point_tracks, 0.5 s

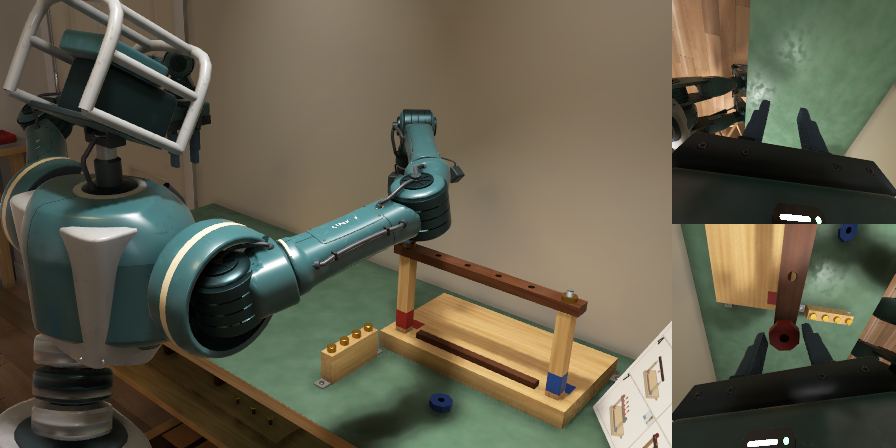R 143 15 1373, -2 93 37, -35 34 -87, 49. L -324 -139 1520, -3 93 37, 69 -25 68, 39. Base. Camera 764, 2 -93 -36
0: (412.5, 171.4, 1.328)
1: (413.4, 224.5, 1.403)
2: (404.3, 237.0, 1.343)
10: (181.1, 102.9, 1.476)
11: (195.4, 155.8, 1.540)
12: (172.3, 161.0, 1.499)
base: (0.000, 0.000, 0.000)

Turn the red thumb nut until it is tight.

0: (412.8, 171.3, 1.328)
1: (395.6, 225.6, 1.395)
2: (423.1, 235.6, 1.350)
10: (181.1, 102.8, 1.476)
11: (195.3, 155.8, 1.540)
12: (172.3, 160.9, 1.499)
